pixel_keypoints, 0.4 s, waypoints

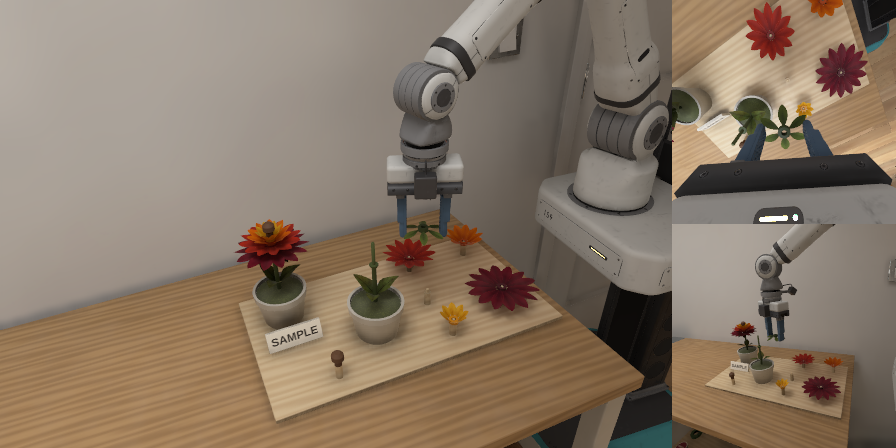R 141 7 793, 8 85 52, 99 -2 -12, 52. Camera 1449, -8 -85 -53

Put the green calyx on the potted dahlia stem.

R580414441557520445601518446
